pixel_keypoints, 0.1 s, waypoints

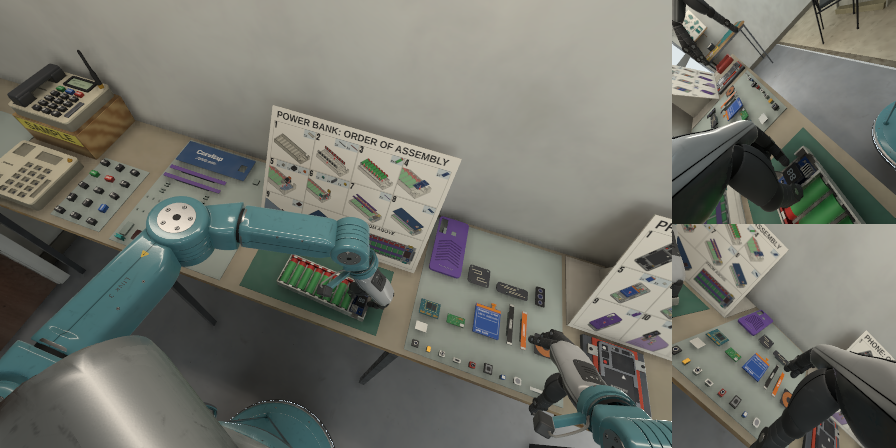R 351 261 579, -5 51 86, 33 -80 50, 96, tips 15 -12 123, 21 106 124, 4 106 125. L 60 170 749, -27 40 87, -89 -46 -6, 17, tips 15 -25 124, 15 -70 126, 7 -44 69. Base. Camera 1620, 5 -52 -86

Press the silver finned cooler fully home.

R745704500697773500699672500t500500500 L546591499t501501500i500500500m499500504 B500500500
